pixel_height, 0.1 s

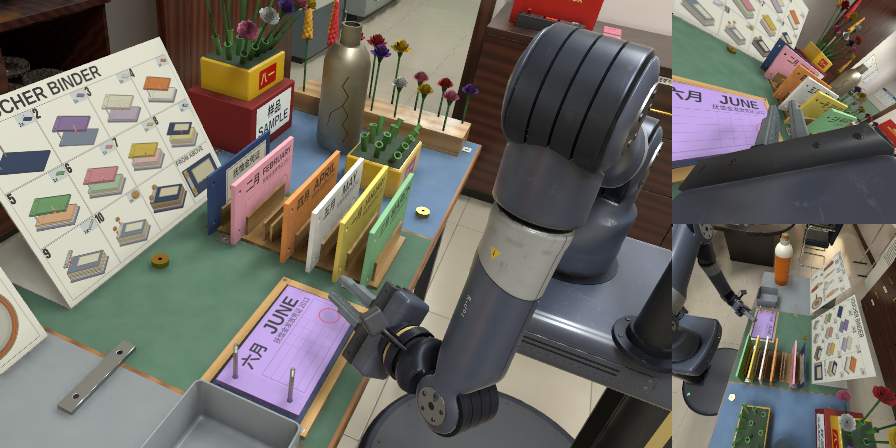R 70 520 576, -53 14 84, 41 -82 39, 16. Base. Camera 621, 7 58 81, 99 -11 0

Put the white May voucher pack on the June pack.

R340271113482525512504 B500500500
